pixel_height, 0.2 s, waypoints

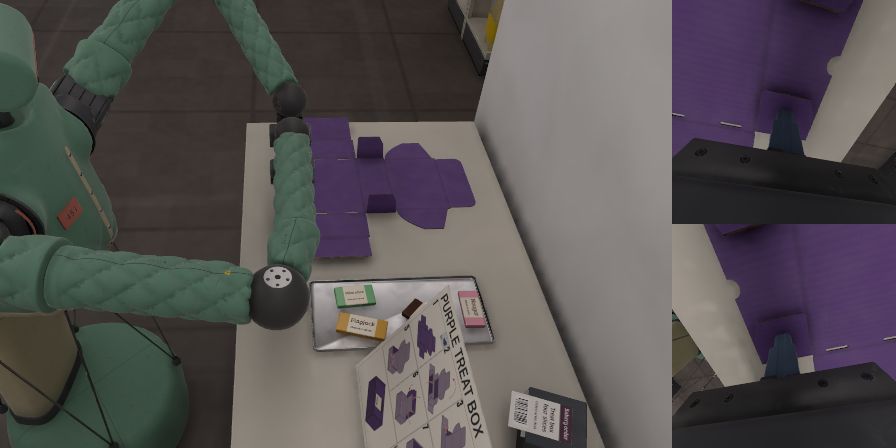R -65 1081 1171, 0 100 0, 100 0 9, 0. L -79 1081 1321, 0 100 0, -100 0 -9, 0. Base. Camera 1103, 3 71 71, 100 -5 0

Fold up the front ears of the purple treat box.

R292196038500500500501 L289155040 B500500500
